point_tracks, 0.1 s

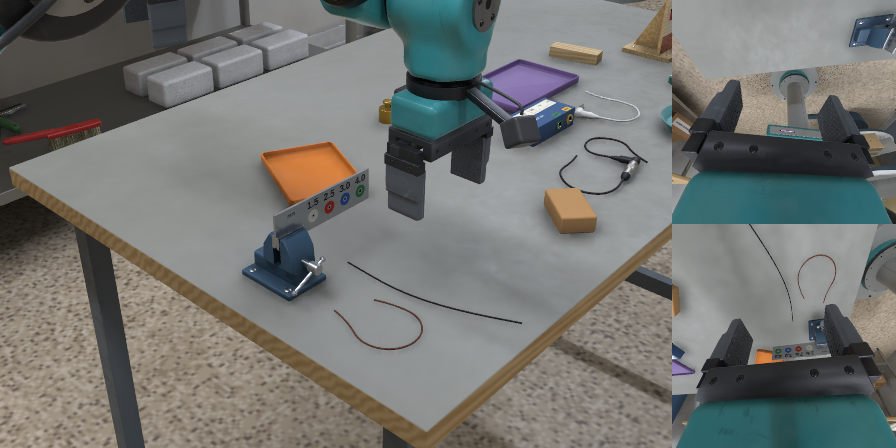R 102 -40 842, 2 86 52, -69 38 -61, 89. L -209 -231 967, 1 86 52, 48 45 -75, 94. Camera 1352, -1 -86 -52
0: (443.3, 68.7, 0.780)
1: (469.9, 164.6, 0.875)
2: (401.9, 203.4, 0.808)
10: (139.0, -88.8, 0.904)
11: (169.4, 35.1, 0.924)
12: (137.2, 8.2, 1.009)

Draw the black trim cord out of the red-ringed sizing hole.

0: (444.0, 63.3, 0.777)
1: (471.8, 159.5, 0.874)
2: (400.7, 199.4, 0.805)
10: (139.1, -88.7, 0.904)
11: (169.6, 35.2, 0.924)
12: (137.3, 8.2, 1.009)
